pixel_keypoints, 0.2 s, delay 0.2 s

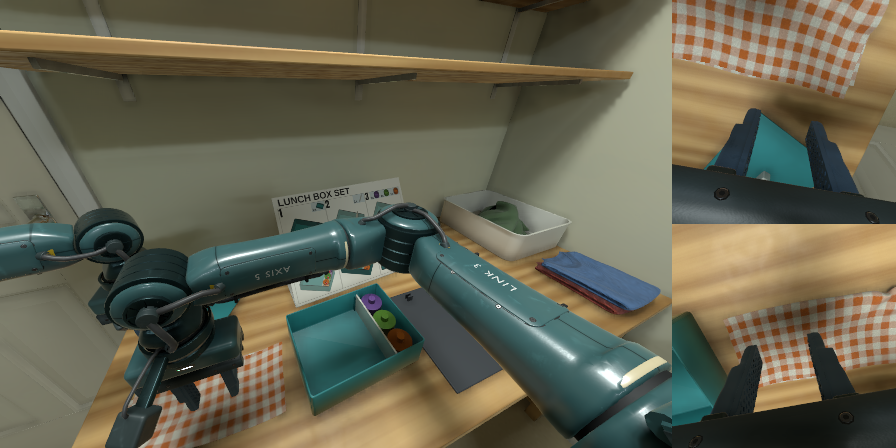R -177 244 325, 1 87 50, -94 17 -29, 42. L -304 195 406, 0 87 50, -94 17 -29, 42. Base. Camera 500, 0 -87 -49

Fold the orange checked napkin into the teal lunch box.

R305691446368753458317780455 L335576536340654533378639532
